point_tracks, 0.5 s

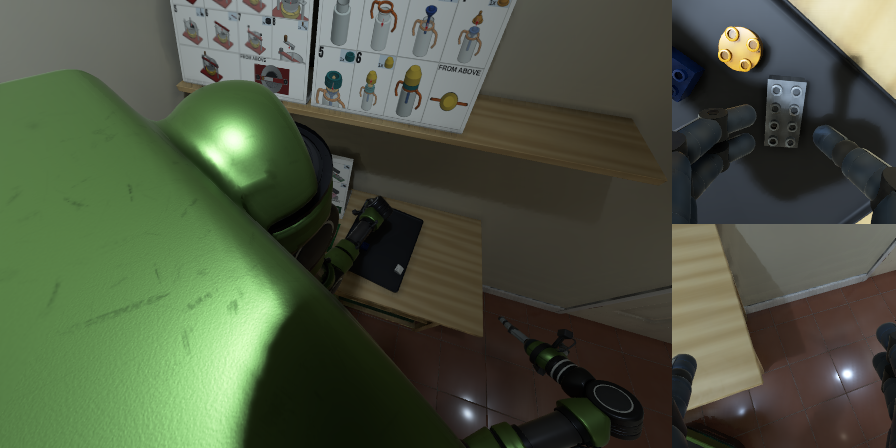R 586 333 674, 43 -3 90, 83 40 -38, 126, tips 0 -75 146, 12 74 147, -12 74 147. L 152 -2 1045, 0 51 86, -9 -86 50, 42, tips 0 30 145, 12 -28 146, -12 -28 146. Base. Head 58 59. Camera 1805, 0 -51 -86
0: (546.6, 356.3, 0.566)
1: (502.5, 320.0, 0.702)
2: (559.3, 348.5, 0.646)
3: (0.000, -0.075, 0.146)
4: (0.012, 0.074, 0.147)
5: (-0.012, 0.074, 0.147)
10: (371.1, 208.0, 0.942)
11: (366.4, 216.9, 1.061)
12: (368.7, 228.2, 1.030)
13: (0.000, 0.030, 0.145)
14: (0.012, -0.028, 0.146)
15: (-0.012, -0.028, 0.146)
base: (0.000, 0.000, 0.000)
head: (1.017, 1.033)

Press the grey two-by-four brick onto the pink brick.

0: (546.7, 356.3, 0.566)
1: (502.6, 320.0, 0.703)
2: (559.3, 348.4, 0.647)
10: (370.1, 211.5, 0.966)
11: (365.6, 219.9, 1.085)
12: (367.8, 231.1, 1.053)
14: (0.012, -0.029, 0.146)
15: (-0.012, -0.029, 0.146)
